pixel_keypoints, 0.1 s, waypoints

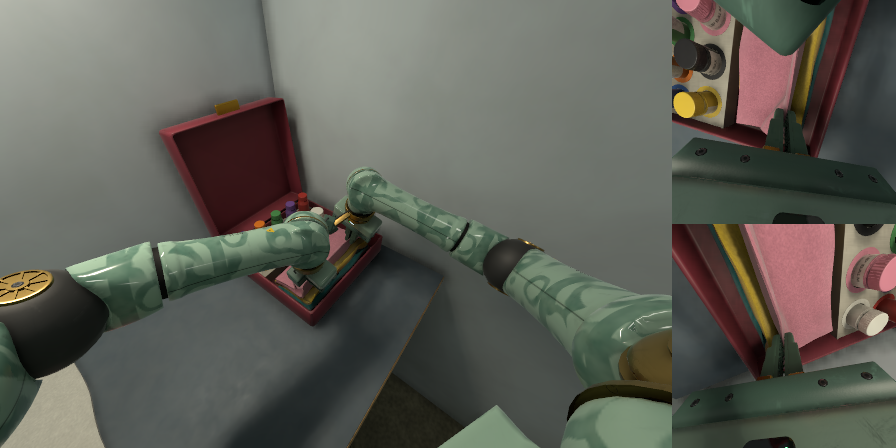R 40 37 697, -10 52 85, -76 -59 27, 4. L -58 124 597, -4 47 88, 76 58 -28, 4. Camera 564, 0 -75 -66

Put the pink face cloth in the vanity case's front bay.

R522487505518527505513521502 L474557503480588503474580500
